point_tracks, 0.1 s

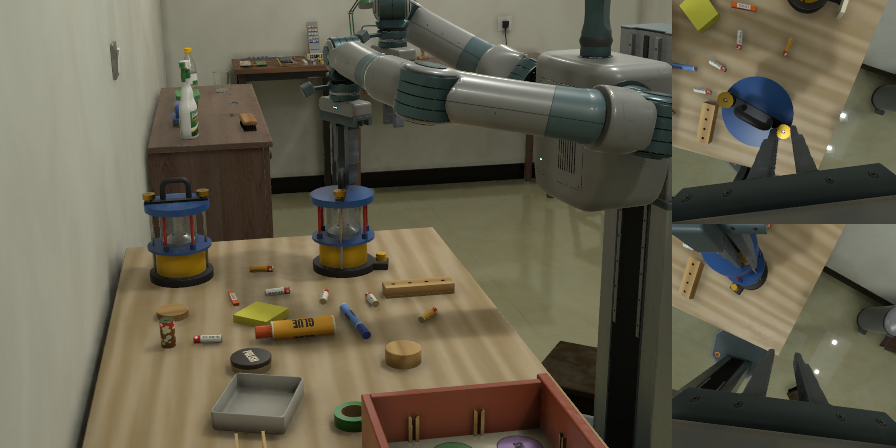R 130 -235 2178, 3 96 29, -44 -25 86, 35. L 23 -100 2035, 3 96 29, -55 -23 80, 23. Base. Camera 688, -3 -96 -30
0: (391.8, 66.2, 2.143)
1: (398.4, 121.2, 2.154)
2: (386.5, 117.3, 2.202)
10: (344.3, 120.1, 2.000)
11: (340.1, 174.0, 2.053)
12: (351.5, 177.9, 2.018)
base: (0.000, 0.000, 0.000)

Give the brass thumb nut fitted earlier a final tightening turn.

10: (344.2, 120.1, 2.000)
11: (338.4, 173.6, 2.057)
12: (353.1, 178.4, 2.013)
